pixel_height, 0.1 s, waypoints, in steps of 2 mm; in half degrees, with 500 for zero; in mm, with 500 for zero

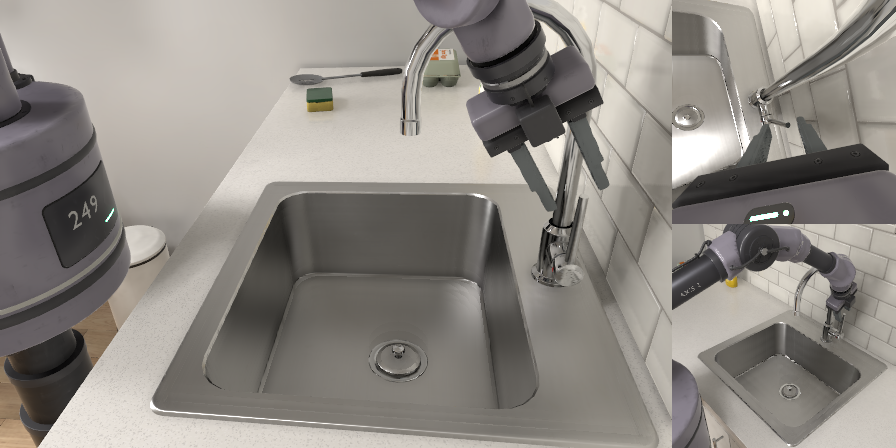R 239 285 531, 51 85 12, 86 -50 -12, 45. Camera 1366, -3 51 86, 100 6 0

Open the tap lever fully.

R571199531500501500500
